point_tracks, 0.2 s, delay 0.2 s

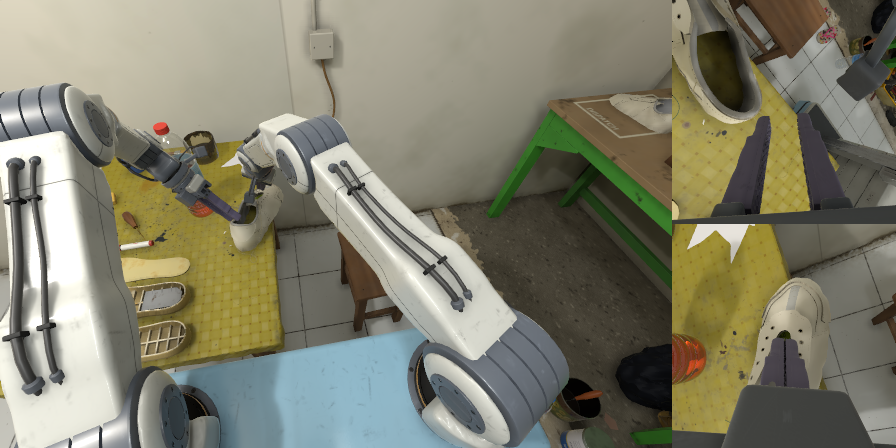R -228 -115 896, -20 18 96, 94 33 13, 0. L -269 -21 762, 55 54 63, 77 -3 -64, 25. Camera 744, 0 -62 -78
0: (257.9, 171.5, 0.780)
1: (256.8, 184.1, 0.895)
2: (263.2, 186.3, 0.897)
10: (191.0, 186.0, 0.686)
11: (235.7, 214.6, 0.748)
12: (226.3, 215.4, 0.777)

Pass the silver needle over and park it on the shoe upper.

0: (258.3, 168.1, 0.807)
1: (255.6, 180.5, 0.920)
2: (262.1, 182.1, 0.924)
10: (191.0, 186.1, 0.687)
11: (235.8, 214.6, 0.748)
12: (226.4, 215.5, 0.777)
